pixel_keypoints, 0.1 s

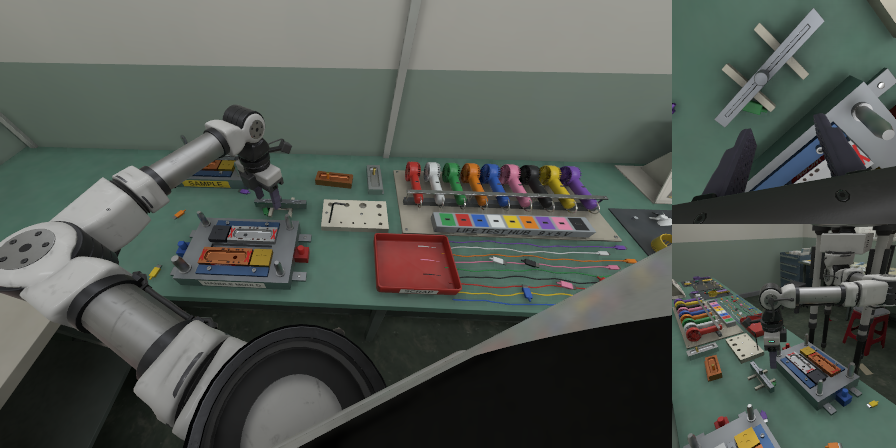R -189 -69 683, 0 61 79, 81 46 -36, 56. Base. Head -22 52. Camera 585, 0 -62 -79

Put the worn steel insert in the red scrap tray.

R408430448418467467426497442 B500500500
